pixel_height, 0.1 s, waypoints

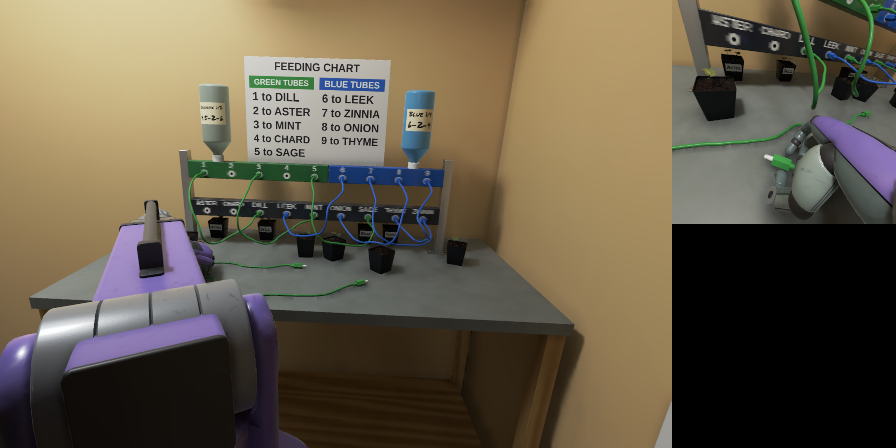R -373 405 870, -31 90 31, 70 0 71, 9, tips 18 28 104, 18 68 105, 6 36 87, -9 31 78, -19 32 70. Base. Camera 402, 1 28 96, 100 -3 0

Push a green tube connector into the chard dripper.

R191272000500500500493t500504500i501495500m500500500r500500499l500500500 B500499500
